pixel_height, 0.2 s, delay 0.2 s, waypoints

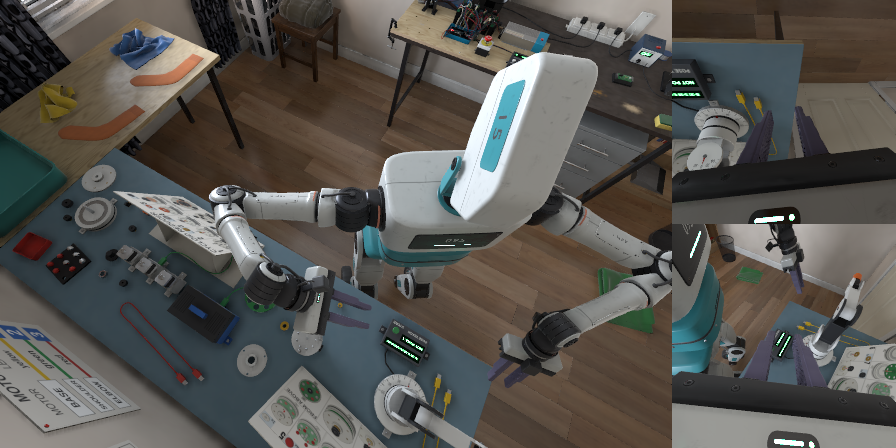R 73 714 98, 76 64 -13, -17 0 -98, 30. L 477 946 -40, -16 89 -42, 93 0 -35, 36. Base. Camera 1100, 1 91 42, 100 -1 0

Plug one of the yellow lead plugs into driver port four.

R363315386501500500500 L499378154500500500500 B500500489
